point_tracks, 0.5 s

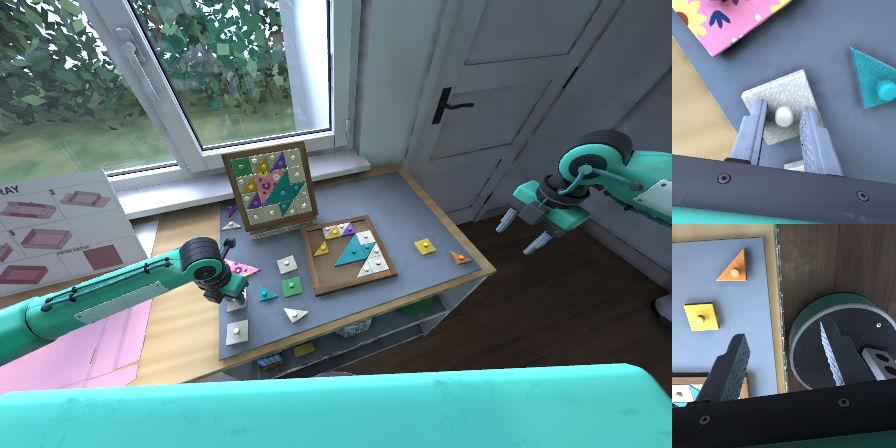R 415 31 517, 0 66 75, 43 67 -60, 60. L -284 210 631, 0 66 75, 97 19 -17, 28. Base. Head -2 49. Camera 1403, 0 -66 -75
0: (552.8, 197.6, 0.427)
1: (499.9, 224.7, 0.541)
2: (531.8, 249.5, 0.493)
10: (217.4, 277.3, 0.541)
11: (241.8, 299.8, 0.627)
12: (226.6, 295.5, 0.635)
base: (0.000, 0.000, 0.000)
head: (-0.038, 0.849)

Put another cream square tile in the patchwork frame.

0: (552.5, 197.5, 0.427)
1: (499.7, 224.7, 0.541)
2: (531.5, 249.4, 0.493)
10: (217.0, 276.9, 0.539)
11: (238.0, 298.6, 0.627)
12: (229.6, 296.3, 0.631)
head: (-0.040, 0.849)
